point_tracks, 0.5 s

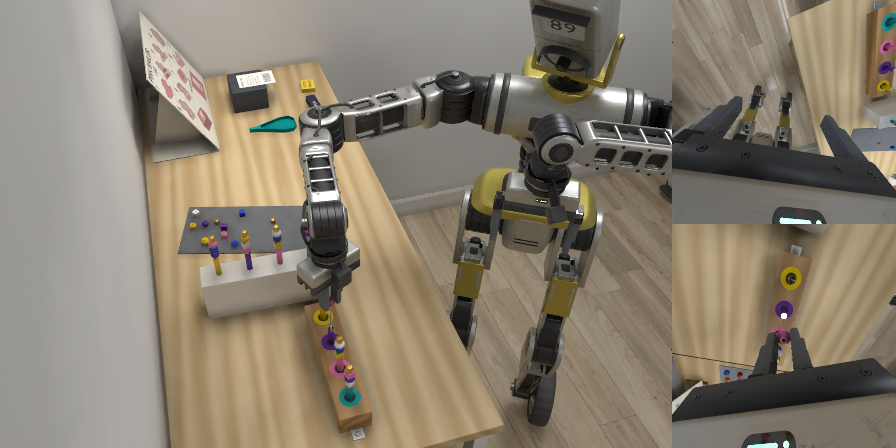R -11 144 1191, 2 72 69, 76 -46 47, 18. L 333 25 1081, 2 72 69, -96 -18 21, 110. Base. Camera 1113, -2 -72 -69
0: (327.5, 255.4, 1.108)
1: (321.4, 304.2, 1.182)
2: (336.8, 293.8, 1.200)
10: (543.3, 183.9, 0.998)
11: (490.4, 230.5, 1.095)
12: (568.0, 244.3, 1.068)
base: (0.000, 0.000, 0.000)

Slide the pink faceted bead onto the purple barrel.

0: (327.9, 264.6, 1.125)
1: (322.7, 311.5, 1.200)
2: (336.2, 302.3, 1.216)
10: (543.2, 184.0, 0.999)
11: (490.4, 230.5, 1.096)
12: (568.0, 244.3, 1.068)
